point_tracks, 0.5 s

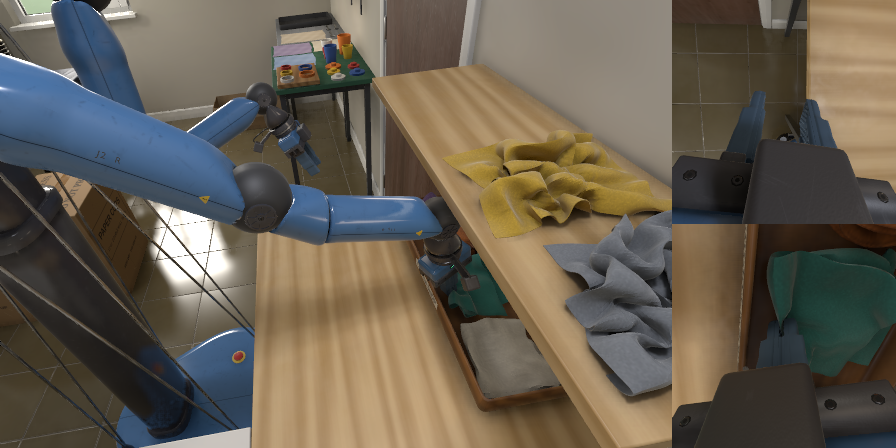R 244 136 793, 29 66 70, 82 -55 18, 3. L -61 -160 1009, 54 65 54, -3 65 -76, 36. Base. Camera 668, -8 -76 -65
0: (442.9, 252.7, 0.709)
1: (443.3, 288.9, 0.791)
2: (451.3, 282.8, 0.795)
10: (286.5, 130.9, 0.945)
11: (312.2, 170.5, 0.988)
12: (313.8, 159.7, 1.030)
base: (0.000, 0.000, 0.000)

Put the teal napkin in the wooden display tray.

0: (444.6, 259.1, 0.699)
1: (444.3, 295.2, 0.781)
2: (453.6, 288.6, 0.785)
10: (286.5, 130.9, 0.945)
11: (312.2, 170.5, 0.988)
12: (313.7, 159.7, 1.030)
